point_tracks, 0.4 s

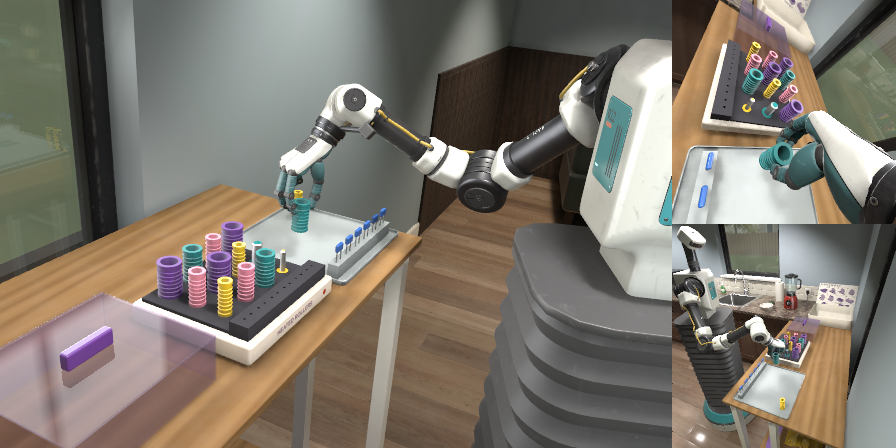R -71 -38 1246, -7 91 40, -82 17 -54, 28, tips 15 23 124, 24 67 125, 6 66 125, -10 41 57, -22 41 51. Base. Camera 601, 7 -91 -40
0: (302.9, 147.0, 1.198)
1: (310.0, 202.2, 1.259)
2: (289.6, 206.0, 1.233)
3: (0.015, 0.023, 0.124)
4: (0.024, 0.067, 0.125)
5: (0.006, 0.066, 0.125)
6: (-0.010, 0.041, 0.057)
7: (-0.022, 0.041, 0.051)
base: (0.000, 0.000, 0.000)

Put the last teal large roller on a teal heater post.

0: (272.7, 142.6, 1.119)
1: (278.4, 202.5, 1.176)
2: (262.5, 204.9, 1.159)
3: (0.016, 0.034, 0.122)
4: (0.023, 0.061, 0.124)
5: (0.006, 0.061, 0.124)
6: (-0.010, 0.043, 0.056)
7: (-0.021, 0.042, 0.052)
